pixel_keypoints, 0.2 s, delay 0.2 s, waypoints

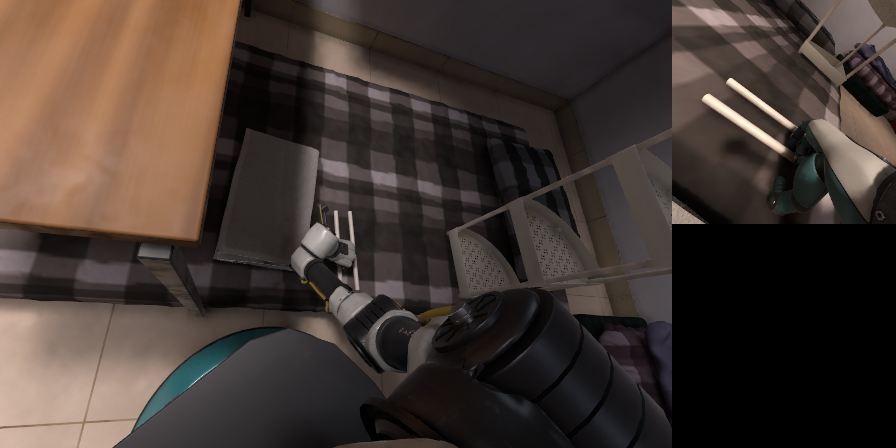R -8 97 978, -34 33 88, 94 6 34, 28, tips 16 17 106, 16 77 108, 6 44 74, -10 40 66, -22 39 60. Base. Head -43 47. Camera 1012, 34 -33 -88

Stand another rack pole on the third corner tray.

R515529503494544505506544501t501505500i501492500m500500500r500500500l500500500 B500500500
